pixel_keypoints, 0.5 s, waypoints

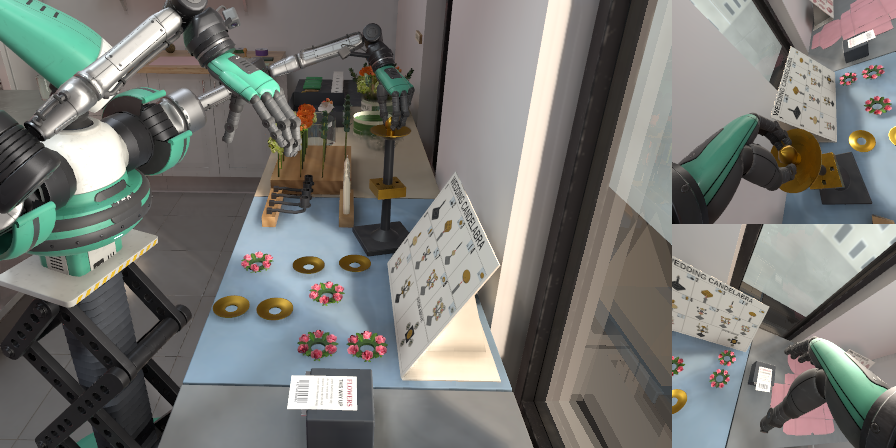R -119 -132 842, -1 89 46, 94 17 -29, 96, tips 15 -12 123, 21 106 124, 4 106 125, -13 107 122, -28 104 102. L 140 -259 1356, 1 90 43, -53 -36 77, 27, tips 14 -27 124, 24 -69 126, 7 -68 126, -10 -42 56, -22 -42 51. Base. Camera 743, 1 -89 -46

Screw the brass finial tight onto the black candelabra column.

R420258500 L553276498540347489563347512t500506500i500494500m500493499r500502508l501503505 B500500500
